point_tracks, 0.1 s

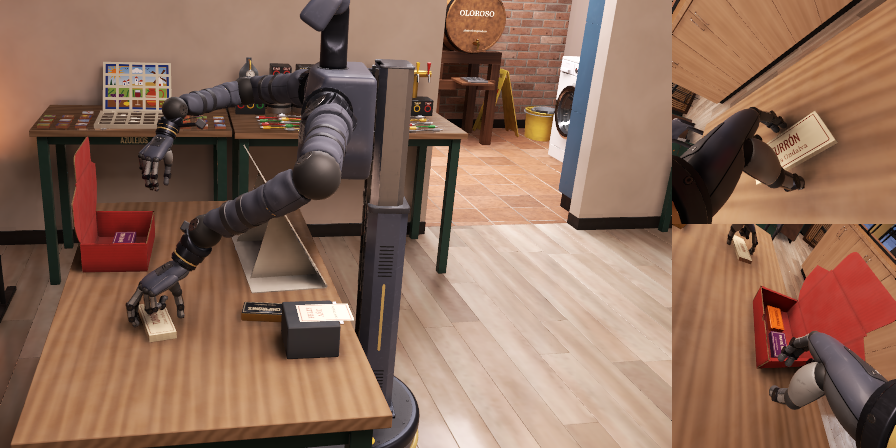R -504 -116 2092, -5 94 35, -39 30 -87, 41, tips 15 19 124, 24 74 125, 6 75 125, -10 40 66, -21 39 60. L -392 202 1612, -5 94 35, 92 -9 39, 83, tips 15 2 125, 24 -96 126, 6 -97 126, -10 -40 66, -21 -39 60. Base. Camera 790, 5 -94 -35
0: (157.4, 141.6, 2.051)
1: (165.3, 179.8, 2.118)
2: (152.5, 185.2, 2.066)
3: (0.015, 0.019, 0.124)
4: (0.024, 0.074, 0.125)
5: (0.006, 0.075, 0.125)
6: (-0.010, 0.040, 0.066)
7: (-0.021, 0.039, 0.060)
10: (155.4, 264.8, 1.570)
11: (180.7, 311.4, 1.632)
12: (133.3, 318.0, 1.592)
13: (0.015, 0.002, 0.125)
14: (0.024, -0.096, 0.126)
15: (0.006, -0.097, 0.126)
16: (-0.010, -0.040, 0.066)
17: (-0.021, -0.039, 0.060)
base: (0.000, 0.000, 0.000)

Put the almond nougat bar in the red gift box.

0: (157.2, 141.6, 2.051)
1: (165.2, 179.8, 2.119)
2: (152.4, 185.1, 2.066)
4: (0.024, 0.075, 0.125)
10: (155.3, 265.6, 1.571)
11: (179.2, 312.3, 1.631)
12: (134.5, 318.5, 1.594)
13: (0.015, 0.000, 0.125)
14: (0.024, -0.093, 0.126)
15: (0.006, -0.093, 0.126)
17: (-0.021, -0.040, 0.059)
